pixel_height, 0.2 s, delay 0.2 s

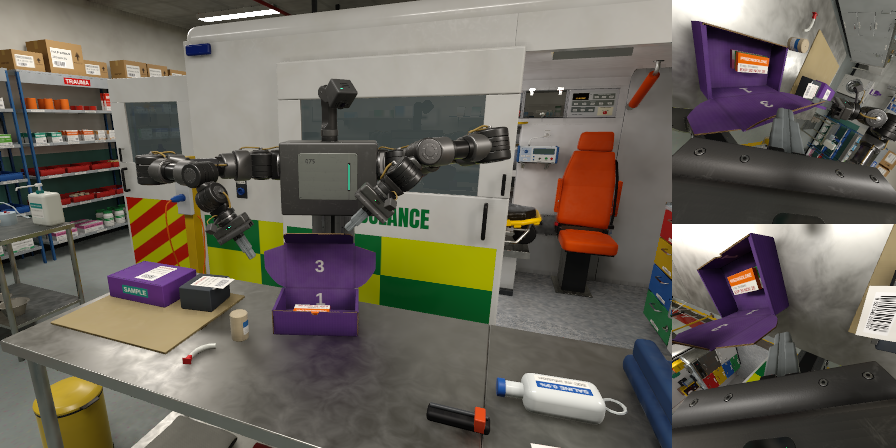R -265 402 1144, 52 85 -4, -85 52 7, 0. L 37 291 1061, -70 71 5, -71 -71 6, 0. Base. Camera 586, 0 26 97, 100 1 0

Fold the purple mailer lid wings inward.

R250253184500500500500 L384236253500501483500 B500500500
